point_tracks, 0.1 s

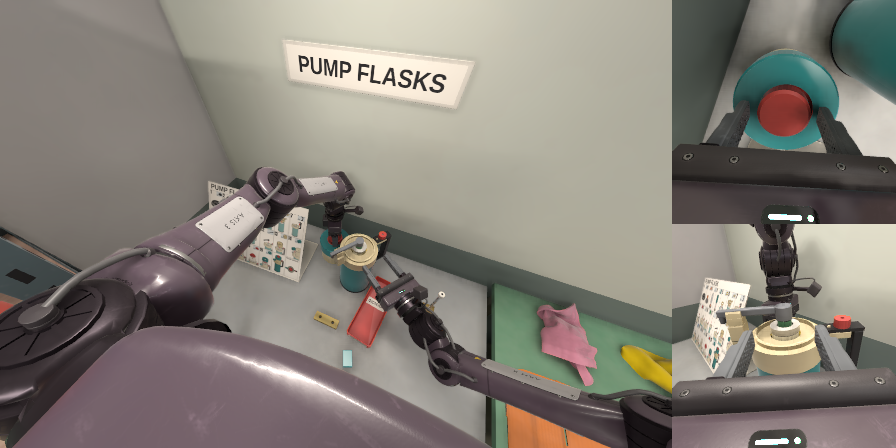R 120 119 661, -48 -67 56, 88 -38 30, 66. L -3 48 898, 1 63 77, -2 77 -63, 74. Camera 847, 0 -63 -77
0: (402.3, 298.5, 0.593)
1: (363.6, 269.9, 0.648)
2: (387.5, 257.4, 0.674)
10: (334.0, 215.2, 0.805)
11: (334.1, 244.7, 0.869)
12: (334.6, 225.8, 0.928)

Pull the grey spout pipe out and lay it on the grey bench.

0: (402.3, 298.5, 0.593)
1: (363.6, 269.9, 0.648)
2: (387.5, 257.3, 0.674)
10: (333.8, 215.0, 0.804)
11: (333.9, 244.6, 0.867)
12: (334.4, 225.7, 0.927)
